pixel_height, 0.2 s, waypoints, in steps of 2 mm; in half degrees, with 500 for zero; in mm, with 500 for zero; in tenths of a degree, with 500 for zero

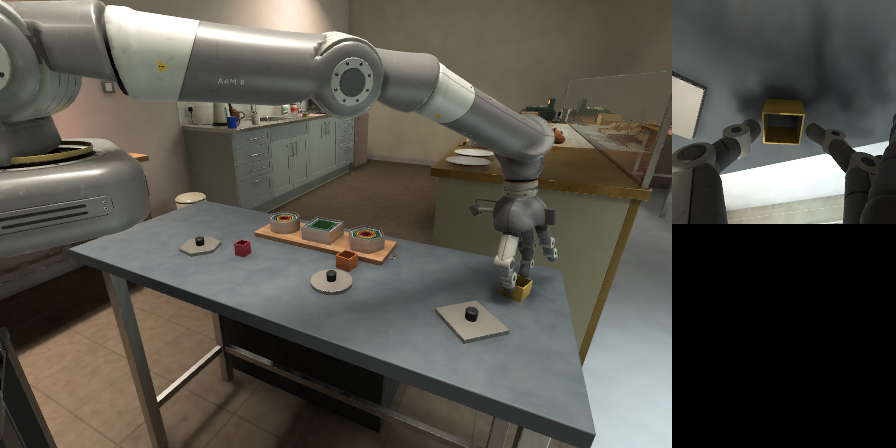R 388 376 640, 11 99 -12, 74 0 68, 54, tips 0 -40 176, 30 123 159, 0 37 178, -30 120 161. Base. Camera 1271, 0 38 93, 100 0 0

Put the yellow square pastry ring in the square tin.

R516275446500500500501t500500500i500503498m500502500r500505495 B500500500
